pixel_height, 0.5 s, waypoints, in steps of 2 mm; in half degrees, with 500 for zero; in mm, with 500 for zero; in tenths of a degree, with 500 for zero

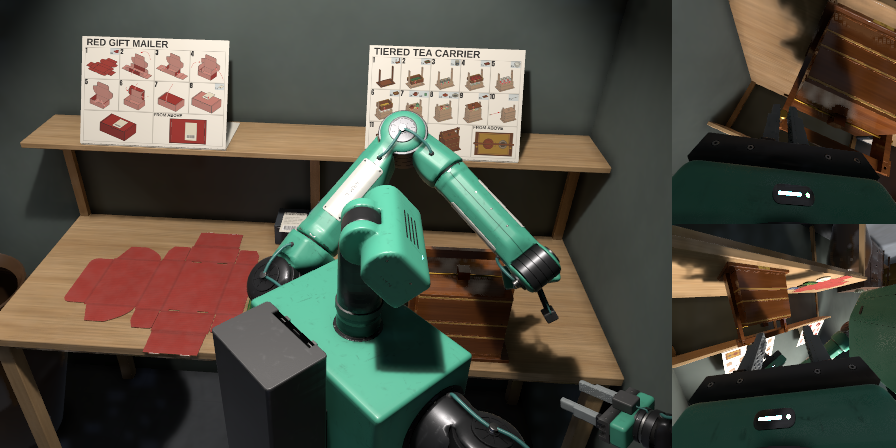R 474 881 746, -61 28 74, -77 2 -64, 55. L 434 805 1012, 24 67 70, -96 27 7, 12. Base. Camera 1868, 1 55 84, 100 -1 0

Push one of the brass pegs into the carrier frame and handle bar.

R576395493 L523276531502499500495 B500500500
